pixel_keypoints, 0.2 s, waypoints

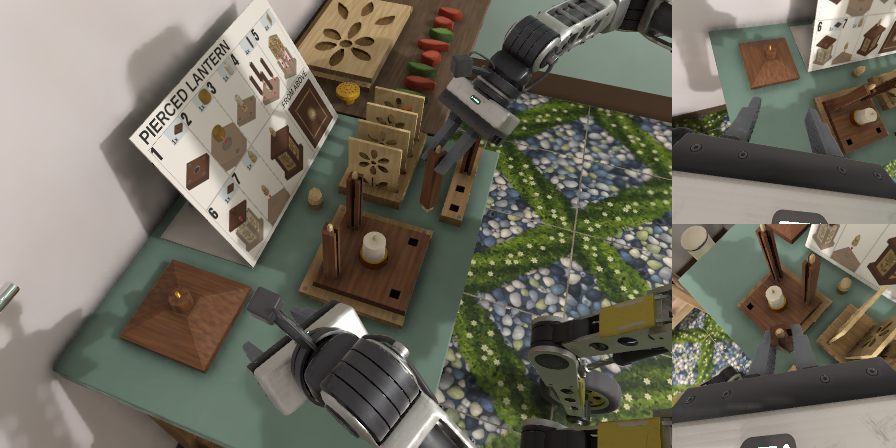R 159 -100 779, -56 74 38, -54 -67 51, 22. L -69 128 576, -46 -1 89, 75 -54 38, 58. Base. Camera 746, -2 -60 -80

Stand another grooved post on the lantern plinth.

R638327478598436479588425464 L484701500 B500500500
